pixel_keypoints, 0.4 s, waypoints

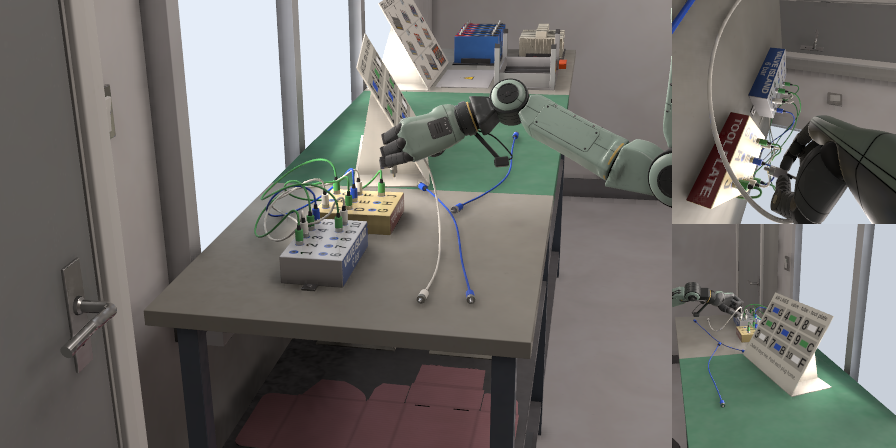R 100 -121 1882, -61 27 75, -73 20 -66, 1, tips 21 38 129, 25 63 131, 8 54 75, -14 52 67. Base. Camera 673, -4 -94 -35

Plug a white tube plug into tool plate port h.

R584400509537424501533426502t503517491i504481487m500500500r500499500 B500500500
